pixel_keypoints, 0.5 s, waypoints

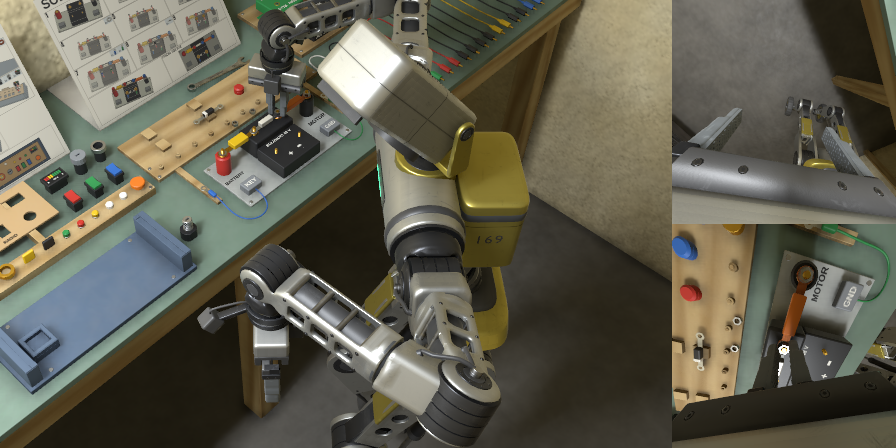R -124 -246 1955, -4 64 76, 97 21 -13, 15. L -93 198 1350, -4 64 76, -5 -77 64, 110. Base. Camera 2279, 4 -64 -76

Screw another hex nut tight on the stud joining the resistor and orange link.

R441256497433325493449319500 L435630500 B499500500
